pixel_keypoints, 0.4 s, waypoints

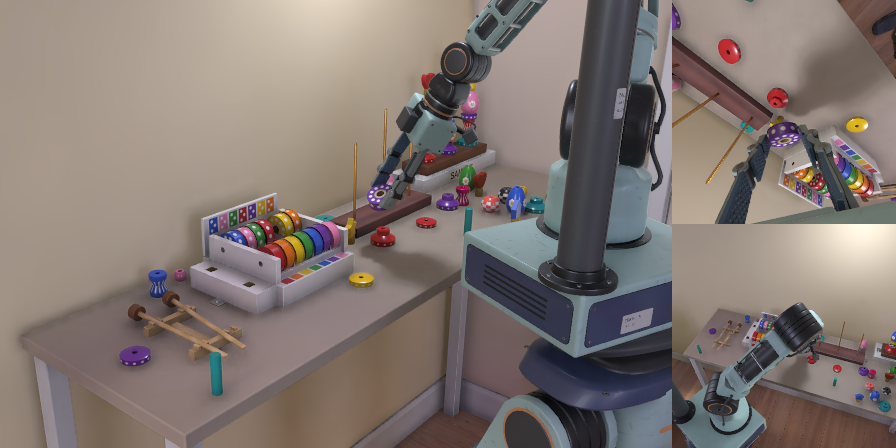R 94 -66 1460, -46 74 49, 22 63 -74, 52. Base. Camera 591, 1 -93 -36

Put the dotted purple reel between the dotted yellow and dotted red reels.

R520336442499397457516432466 B500500500
